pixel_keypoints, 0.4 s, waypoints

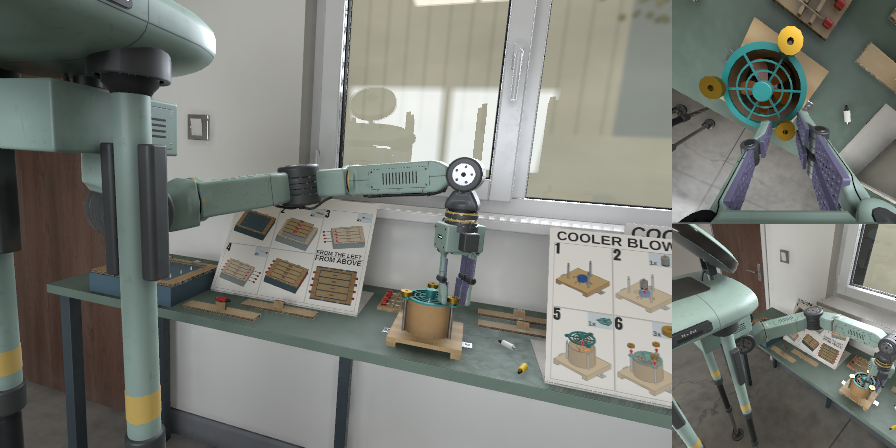R 240 144 825, -6 98 16, 97 2 24, 31. Base. Camera 1114, 6 -99 -16

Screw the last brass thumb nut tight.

R622518500612605492620600507
